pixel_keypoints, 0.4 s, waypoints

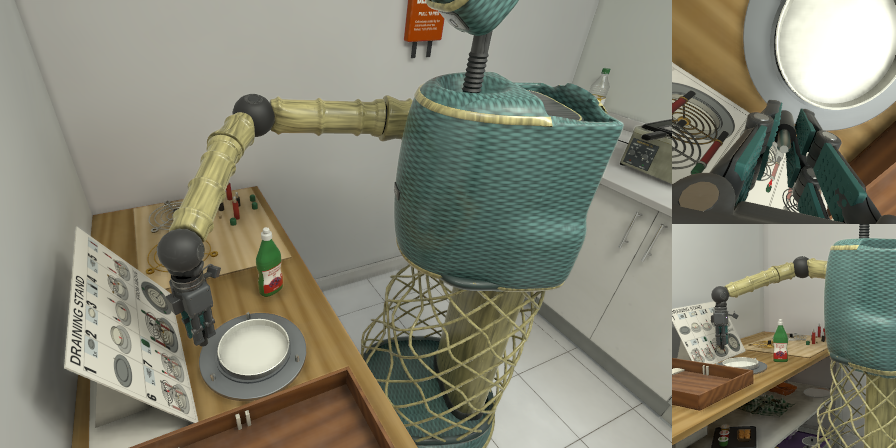R -312 245 927, -2 83 55, 71 40 -58, 17. Base. Camera 845, 2 -84 -55

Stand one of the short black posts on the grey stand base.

R355630458362684456367692466 B500500500
